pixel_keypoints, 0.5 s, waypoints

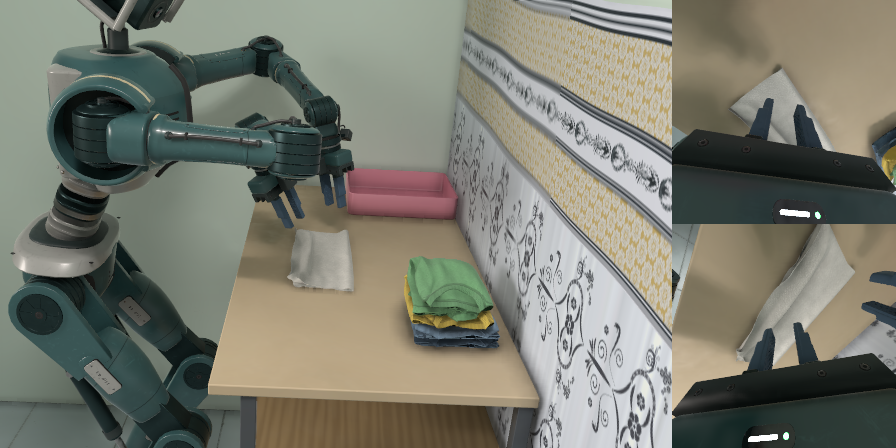R -91 -13 1530, 37 83 41, 59 -55 59, 27. L -2 -53 1640, 15 93 35, 69 16 -71, 30. Base. Camera 646, 6 -93 -37

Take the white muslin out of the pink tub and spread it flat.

R441412568461487560464473568 L509402514509482509504472515 B500500500
